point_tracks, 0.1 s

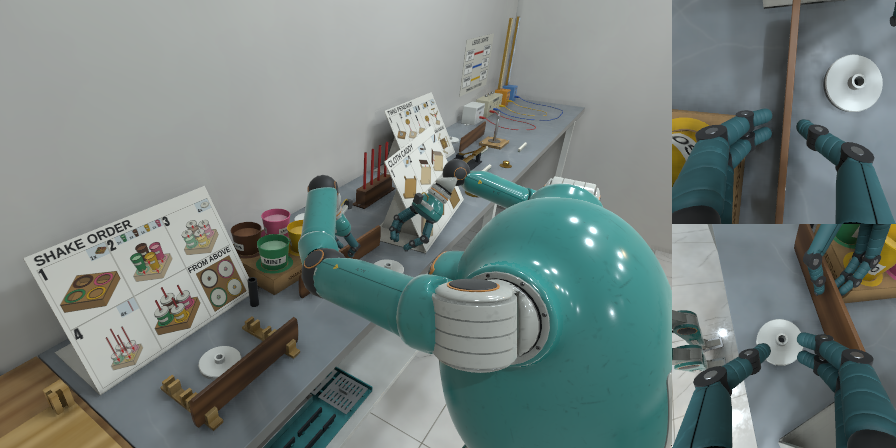R 182 46 1240, -61 79 12, -61 -55 57, 29, tips 0 -24 146, 12 22 147, -12 22 147. L 22 73 1251, 23 66 71, 79 31 -53, 27, tips 0 23 145, 12 -21 146, -12 -21 147. Base. Camera 722, 0 -88 -48
0: (428.5, 205.2, 1.225)
1: (407.3, 244.9, 1.226)
2: (395.0, 234.6, 1.254)
3: (0.000, -0.024, 0.146)
4: (0.012, 0.022, 0.147)
5: (-0.012, 0.022, 0.147)
10: (332.9, 220.4, 1.165)
11: (349.7, 252.0, 1.239)
12: (336.2, 246.3, 1.264)
13: (0.000, 0.023, 0.145)
14: (0.012, -0.021, 0.146)
15: (-0.012, -0.021, 0.147)
base: (0.000, 0.000, 0.000)

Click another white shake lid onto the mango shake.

0: (428.4, 205.3, 1.225)
1: (407.2, 244.9, 1.226)
2: (394.9, 234.6, 1.254)
4: (0.012, 0.022, 0.146)
5: (-0.012, 0.023, 0.147)
10: (333.3, 215.8, 1.158)
11: (350.2, 247.9, 1.231)
12: (336.5, 242.1, 1.256)
